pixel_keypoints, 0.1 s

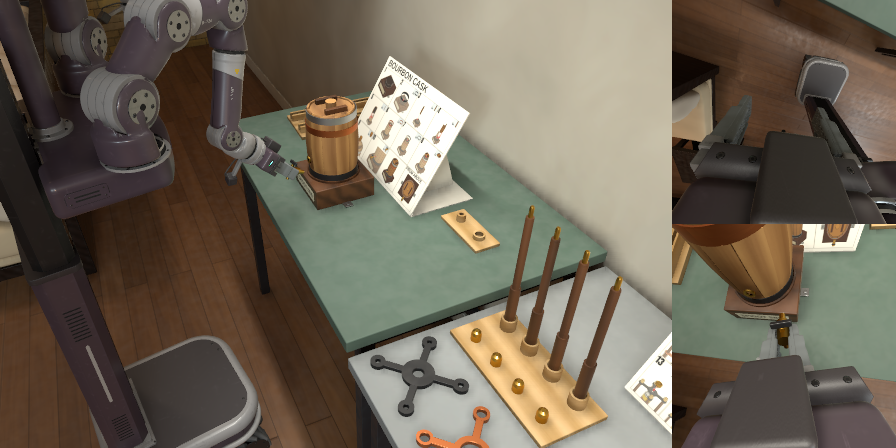R -117 -133 1457, 58 29 76, 61 47 -64, 17. L -520 -454 1592, 3 81 59, 52 49 -70, 88. Base. Camera 1684, -4 -80 -60

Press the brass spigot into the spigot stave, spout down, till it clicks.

R408397531446407517450411523 L301187501317262500306245500 B500500500
